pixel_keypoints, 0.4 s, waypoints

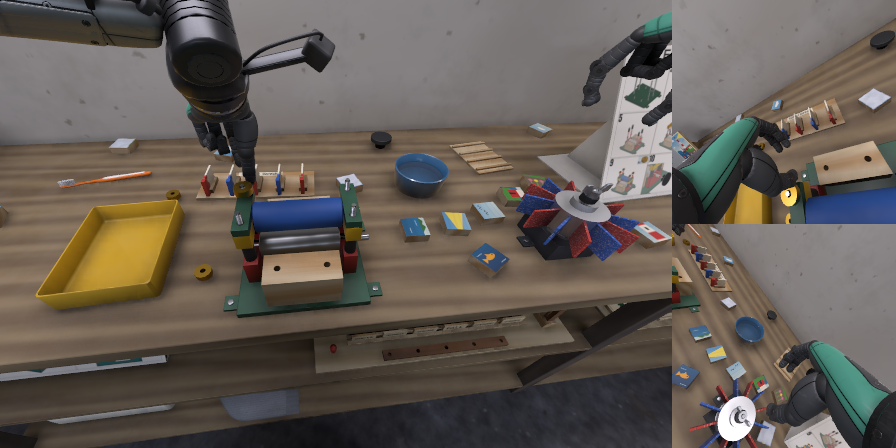R 397 -166 383, -2 70 72, -53 -62 59, 57, tips 15 11 125, 24 82 126, 6 83 126, -10 40 66, -21 40 59. L -134 -86 418, -4 70 71, 37 67 -64, 35, tips 15 -24 124, 24 -74 125, 6 -75 125, -10 -40 66, -21 -39 60. Base. Head -7 36. Camera 392, 2 -70 -71

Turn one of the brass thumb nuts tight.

R863153495819337493753305500t500499500m500500500r500500500l500500500 L386301435411449444404414455t500505500m500499500l500500499 E499500
